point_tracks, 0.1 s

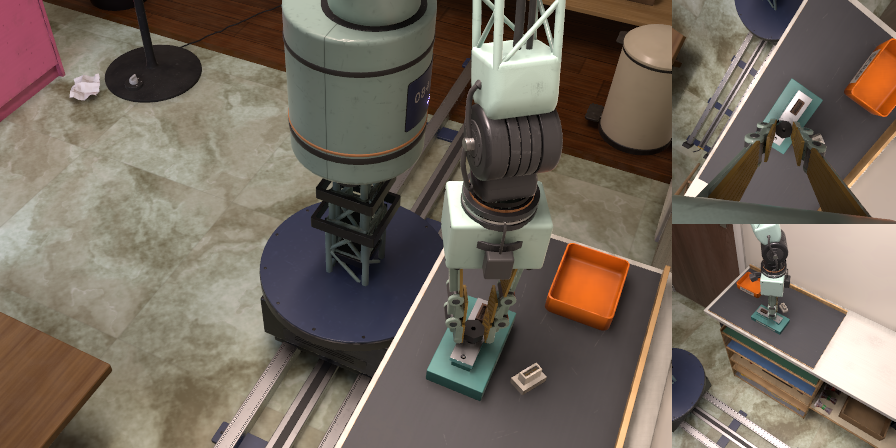R 195 141 1088, 1 69 72, 100 0 -1, 30. Base. Camera 976, -1 -69 -72
0: (484.5, 267.4, 1.001)
1: (455.5, 322.9, 1.088)
2: (491.3, 323.0, 1.087)
base: (0.000, 0.000, 0.000)

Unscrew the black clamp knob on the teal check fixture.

0: (484.6, 265.4, 1.000)
1: (452.0, 321.7, 1.086)
2: (495.2, 321.8, 1.085)
